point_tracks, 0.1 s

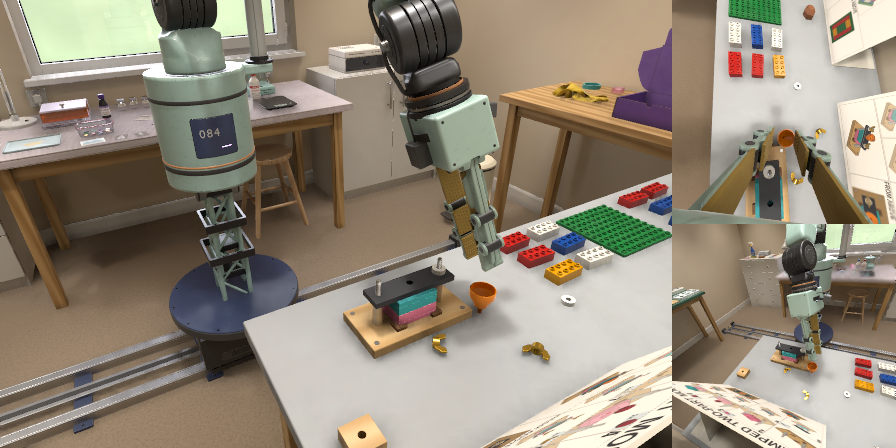R 230 39 695, 36 86 37, 26 29 -92, 40. Camera 500, -3 -87 -49
0: (460.0, 180.2, 0.650)
1: (468.5, 240.9, 0.723)
2: (489.9, 253.8, 0.667)

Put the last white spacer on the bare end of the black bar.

0: (476.7, 180.4, 0.660)
1: (480.3, 245.1, 0.725)
2: (509.6, 252.4, 0.672)
